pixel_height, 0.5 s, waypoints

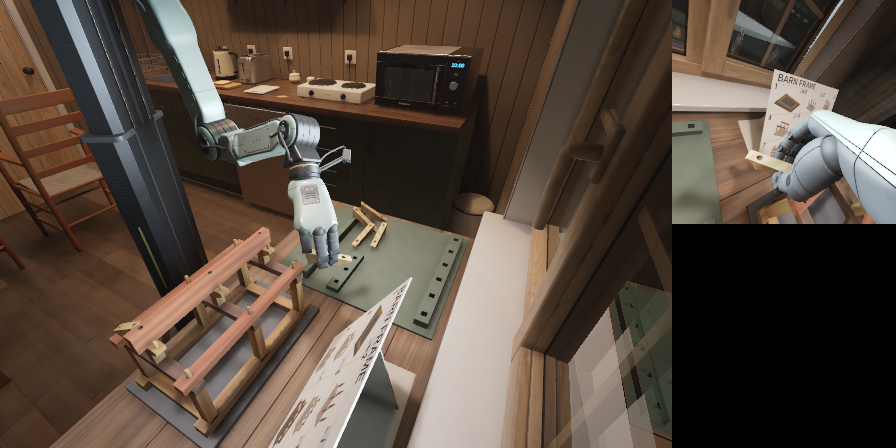R -31 444 520, 3 100 -3, 19 -4 -98, 12, tips 19 40 148, 31 71 150, 8 71 150, -14 45 70. Base. Camera 594, -1 57 82, 100 2 0

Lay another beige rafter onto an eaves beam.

R244288187500552517488t502522493i498490496m499489495r500500500 B500500500
